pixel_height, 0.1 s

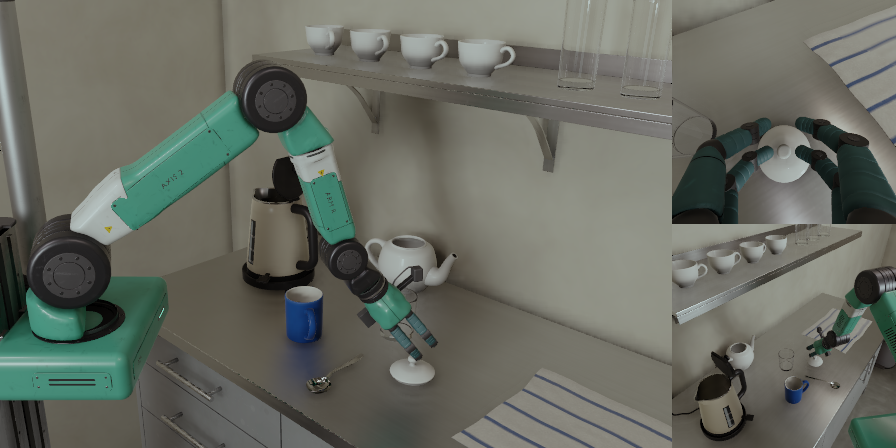R 164 666 1141, 59 79 18, 30 0 -95, 26, tips 18 -21 146, 18 21 146, -18 21 146, -18 -21 146. Camera 736, 0 35 94, 100 -1 0

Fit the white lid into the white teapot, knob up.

R418349052500500500502t500499501i500501501m500501501r500499501
